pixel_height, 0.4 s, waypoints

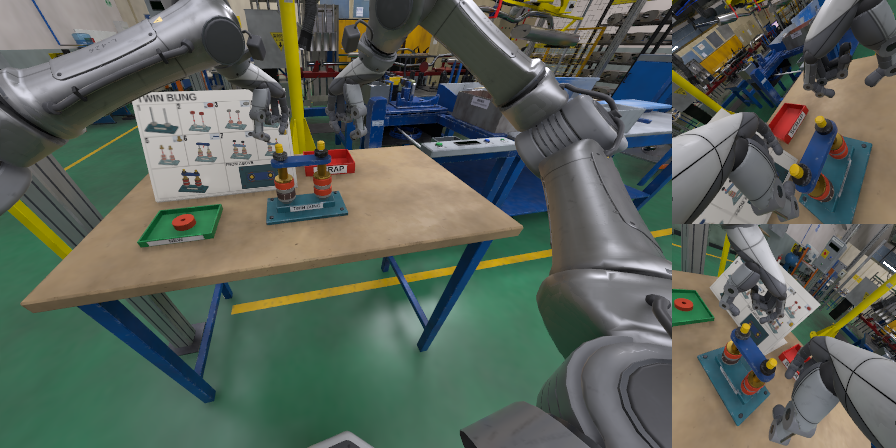R 20 157 510, 1 100 -1, -56 1 83, 26, tips 15 22 123, 17 80 124, 6 47 80, -11 44 71. L -139 165 525, 0 100 0, -36 0 -93, 26, tips 15 -21 123, 17 -80 123, 7 -47 80, -11 -43 72. Base. Camera 371, 0 63 78, 100 0 0

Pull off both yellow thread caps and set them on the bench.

R320133205502489501499t500500500i500498500m500499500r500500501 L275136205500502500498t501498500i500501500m500500500r500500500 B500500500
